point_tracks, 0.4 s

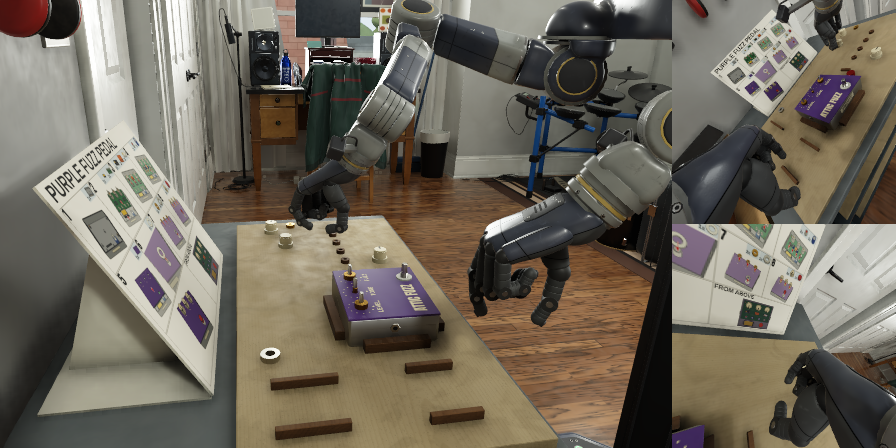R -27 15 894, 1 94 33, -86 -16 49, 15, tips 17 26 107, 17 68 108, 6 44 74, -10 41 66, -21 39 59. L 186 91 559, -3 94 35, 97 12 -23, 28, tips 15 -17 124, 15 -76 125, 6 -43 74, -10 -40 66, -21 -39 59. Base. Camera 405, 1 -94 -34
0: (317.5, 163.3, 0.854)
1: (327.7, 233.7, 0.885)
2: (310.6, 230.3, 0.902)
3: (0.017, 0.026, 0.107)
4: (0.017, 0.068, 0.108)
5: (0.006, 0.044, 0.074)
6: (-0.010, 0.041, 0.066)
7: (-0.021, 0.039, 0.059)
10: (526.8, 201.3, 0.517)
11: (532.1, 311.1, 0.554)
12: (485.9, 304.3, 0.564)
13: (0.015, -0.017, 0.124)
14: (0.015, -0.076, 0.125)
15: (0.006, -0.043, 0.074)
16: (-0.010, -0.040, 0.066)
17: (-0.021, -0.039, 0.059)
base: (0.000, 0.000, 0.000)

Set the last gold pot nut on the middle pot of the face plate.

0: (302.3, 150.3, 0.949)
1: (311.1, 214.7, 0.978)
2: (297.4, 211.2, 0.999)
3: (0.017, 0.025, 0.107)
5: (0.006, 0.044, 0.073)
7: (-0.021, 0.039, 0.060)
10: (526.6, 201.3, 0.517)
11: (531.9, 311.1, 0.554)
12: (485.8, 304.3, 0.565)
13: (0.015, -0.018, 0.124)
15: (0.006, -0.043, 0.075)
